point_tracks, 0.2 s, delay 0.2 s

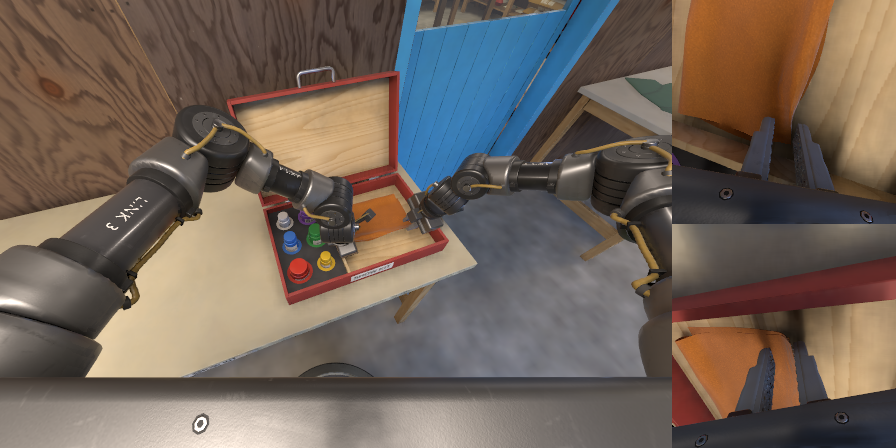R 234 -2 801, -20 32 93, 33 91 -24, 20. L 30 51 761, 13 21 97, 33 91 -24, 20. Base. Head 0 54. Camera 679, 0 -59 -81
0: (428.3, 208.2, 0.690)
1: (405.4, 216.6, 0.806)
2: (410.4, 228.0, 0.797)
10: (340.9, 233.0, 0.645)
11: (347.2, 246.1, 0.756)
12: (342.8, 233.8, 0.766)
base: (0.000, 0.000, 0.000)
head: (-0.001, 0.943)

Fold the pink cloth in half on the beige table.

0: (429.1, 208.5, 0.686)
1: (406.3, 218.0, 0.802)
2: (411.5, 229.3, 0.791)
10: (341.3, 233.6, 0.640)
11: (348.0, 247.7, 0.750)
12: (343.4, 235.4, 0.760)
